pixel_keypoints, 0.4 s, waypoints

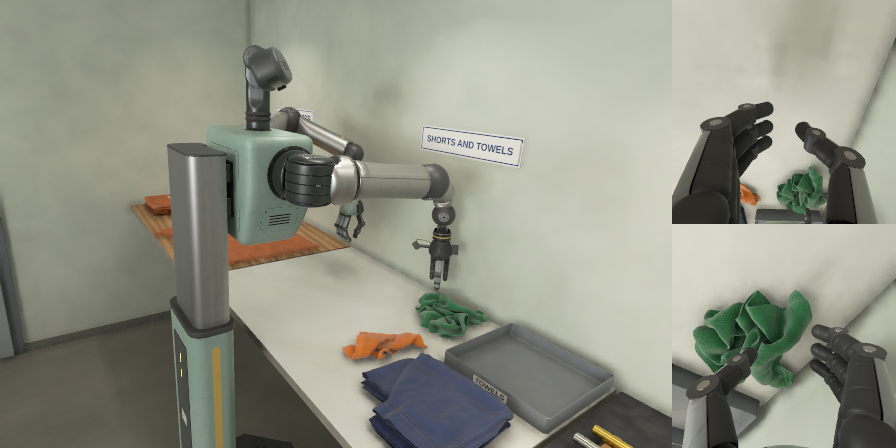R 350 193 1495, -2 96 28, 28 -27 92, 62, tips 0 -41 145, 23 40 147, 0 39 147, -23 39 147. L 56 42 1659, -4 95 31, 83 -14 54, 25, tips 0 23 145, 23 -21 146, 0 -20 147, -23 -21 147. Base. Camera 722, 5 -95 -30

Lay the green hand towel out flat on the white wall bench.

R592541531583595532595582528t500500500i500500500m500501500r500500500 L515470500519514502508516498t500500500i500500500m500500500r500499500 B500500500
